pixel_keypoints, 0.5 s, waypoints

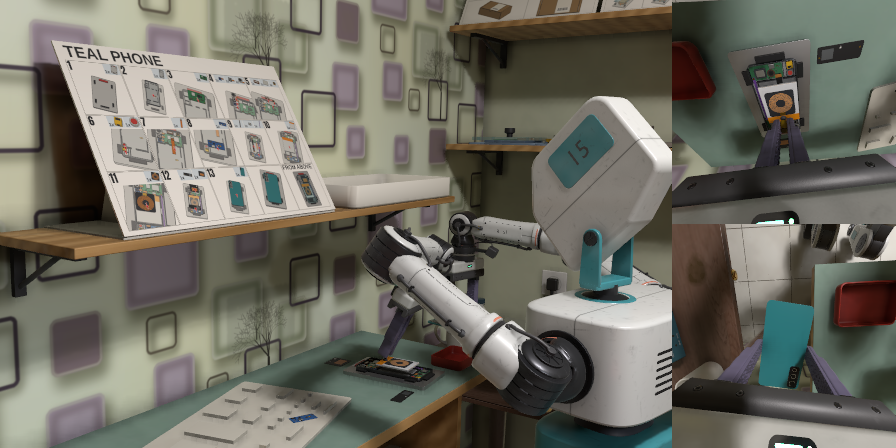R 324 255 1865, -1 99 12, -74 7 -67, 78. L 114 282 1611, -38 86 34, -52 11 -85, 12. Base. Camera 541, 1 -99 -13

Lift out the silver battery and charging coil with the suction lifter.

R624577500633640498611648502 L558617497534685500539681493 B499500500
